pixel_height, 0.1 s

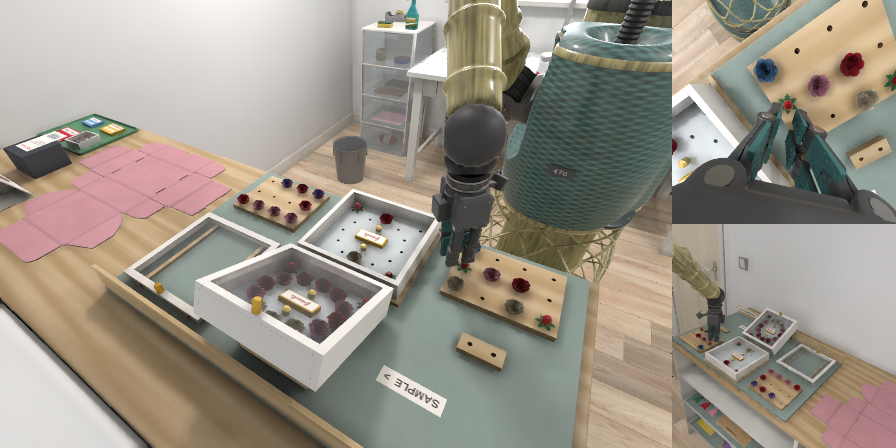R 207 453 458, 9 100 2, 14 0 -99, 17. Base. Camera 528, -2 64 77, 100 4 0

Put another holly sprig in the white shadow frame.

R456252070 B500500500
